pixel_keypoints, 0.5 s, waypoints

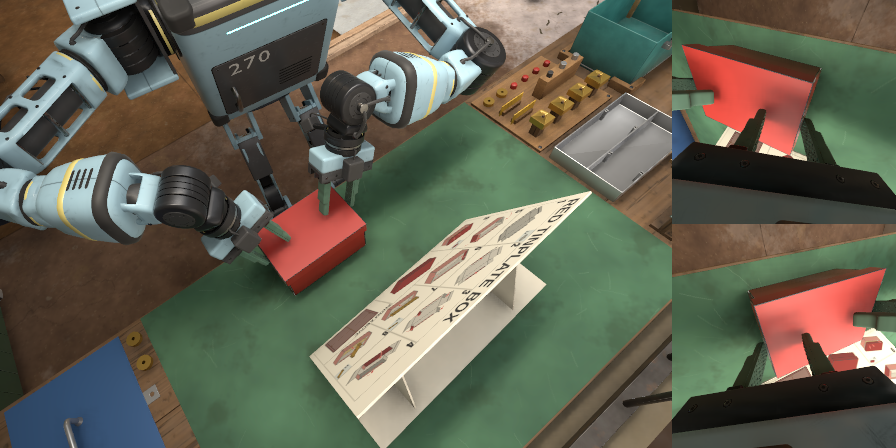R -117 43 715, 48 39 79, 67 -74 -5, 49. L 2 -40 751, -8 78 62, 82 -30 48, 50. Base. Camera 725, -10 -50 -86

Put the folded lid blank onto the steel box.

R394496512427552511450513511 L506390512511466507485478510
